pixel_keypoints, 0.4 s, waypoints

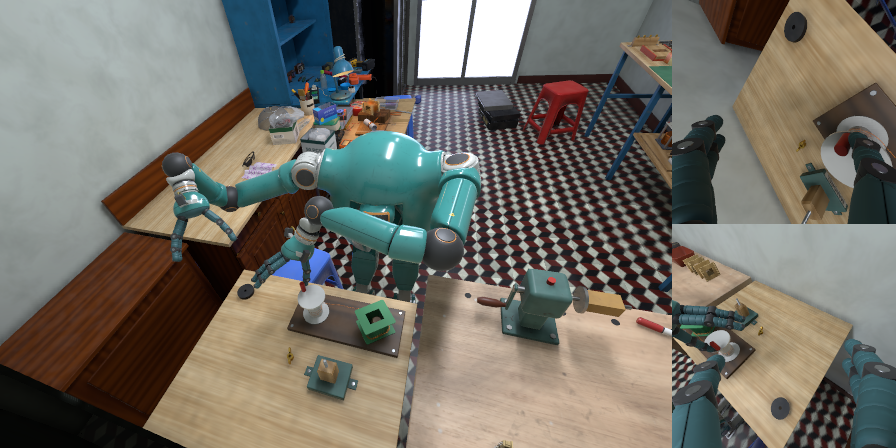R -349 58 812, 37 92 -10, -92 34 -19, 126, tips 0 -75 146, 12 74 147, -12 74 147. L -149 158 841, -46 82 35, 76 15 63, 126, tips 0 80 143, 12 -74 147, -12 -74 147. Base. Camera 830, -12 -72 -68

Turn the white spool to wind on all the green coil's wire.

R355470500396517499341547500i500500500m500500500 L465564435468617441419617432t500492504 B500500500
